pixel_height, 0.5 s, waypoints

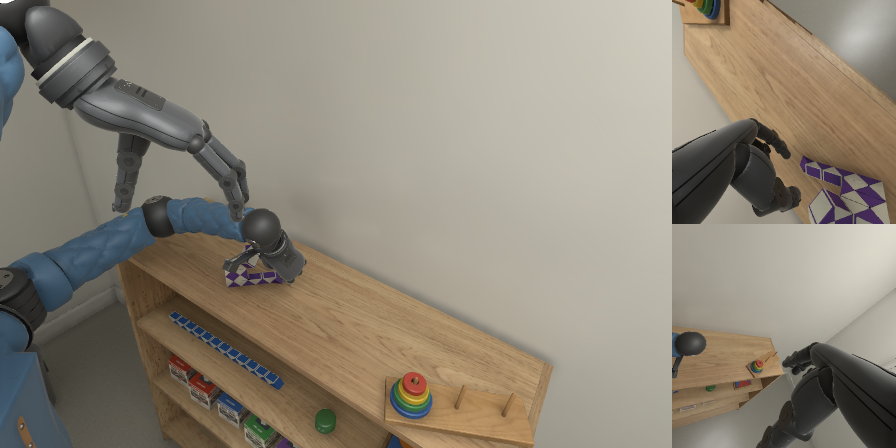R -151 241 393, 2 100 1, 98 -3 19, 96, tips 17 -13 122, 29 106 123, 6 107 125, -18 107 121. L -92 629 757, -32 59 74, -79 -60 13, 24, tips 17 -19 123, 26 -74 125, 6 -43 75, -13 -40 67. Camera 724, 4 55 83, 100 -8 0

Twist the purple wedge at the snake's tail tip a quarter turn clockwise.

R179197484500500500500 L263261107526473492501t500500500i500500500m500500500r500500500
